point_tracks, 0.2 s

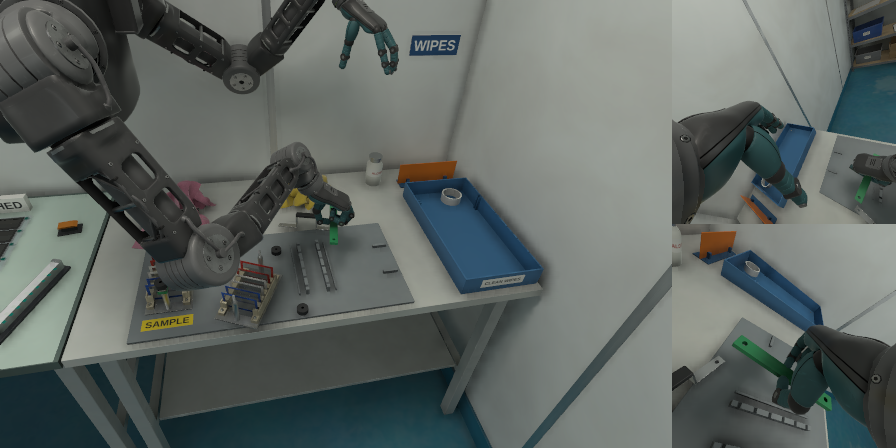R -6 6 1041, -4 81 59, 100 0 8, 6, tips 18 32 106, 18 62 108, 6 45 63, -10 42 56. L 67 -363 921, -1 86 51, -87 -26 42, 96, tips 15 12 123, 21 -106 124, 4 -106 125, -13 -107 122. Base. Camera 1568, 5 -77 -63
0: (334.5, 185.4, 0.970)
1: (327.6, 225.2, 1.040)
2: (337.7, 225.1, 1.042)
3: (0.018, 0.032, 0.106)
4: (0.018, 0.062, 0.108)
5: (0.006, 0.045, 0.063)
6: (-0.010, 0.042, 0.056)
10: (367.0, 6.0, 0.859)
11: (342.1, 62.9, 0.945)
12: (387.5, 67.8, 0.896)
13: (0.015, 0.012, 0.123)
14: (0.021, -0.106, 0.124)
15: (0.004, -0.106, 0.125)
16: (-0.013, -0.107, 0.122)
base: (0.000, 0.000, 0.000)

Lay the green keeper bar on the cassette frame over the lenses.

0: (318.2, 190.0, 0.939)
1: (312.8, 230.2, 1.010)
2: (320.7, 230.5, 1.010)
3: (0.019, 0.037, 0.104)
4: (0.019, 0.054, 0.104)
6: (-0.010, 0.043, 0.056)
10: (366.9, 6.0, 0.859)
11: (342.1, 62.8, 0.945)
12: (387.5, 67.7, 0.896)
